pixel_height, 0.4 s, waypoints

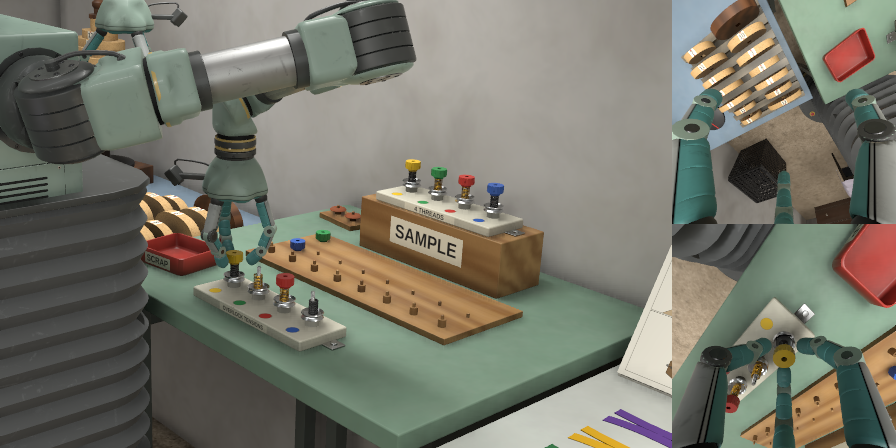R -130 493 1409, 0 100 0, 59 0 81, 34, tips 0 -25 146, 22 13 146, -22 13 147. L -345 299 1702, 0 100 0, 67 0 -75, 142, tips 0 82 147, 71 -41 147, -71 -41 147. Base. Camera 559, 1 30 95, 100 -4 0

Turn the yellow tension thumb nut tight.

R233253067500504500490t500505500i497498500m505498500 L125084260500500500500 B500500500
